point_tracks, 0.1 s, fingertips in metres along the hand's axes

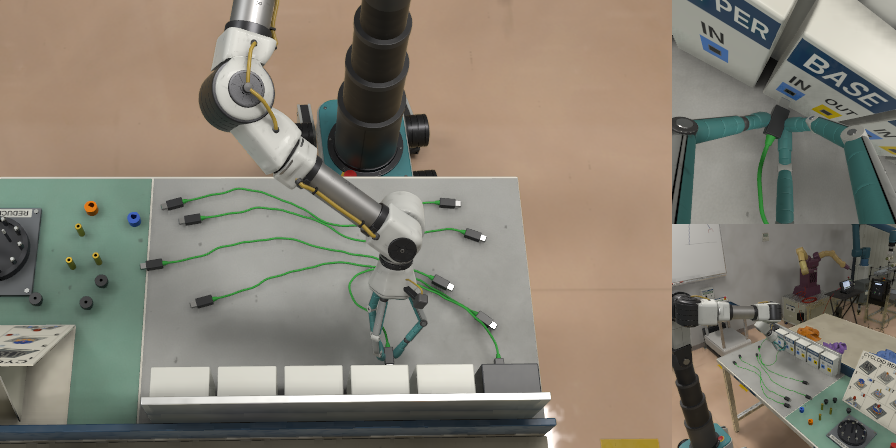R 88 240 1762, -8 86 51, -100 -5 -8, 7, tips 0 -22 198, 5 2 200, -2 2 198. Base. Camera 1753, 4 -41 -91
0: (389.5, 299.2, 1.700)
1: (389.6, 352.0, 1.763)
2: (375.2, 351.5, 1.761)
3 thumb: (0.000, -0.022, 0.198)
4 index: (0.005, 0.002, 0.200)
5 middle: (-0.002, 0.002, 0.198)
base: (0.000, 0.000, 0.000)

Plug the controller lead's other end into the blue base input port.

0: (389.1, 300.3, 1.700)
1: (397.9, 353.4, 1.763)
2: (366.7, 352.4, 1.759)
3 thumb: (0.000, 0.003, 0.190)
4 index: (-0.032, -0.019, 0.177)
5 middle: (0.031, -0.018, 0.178)
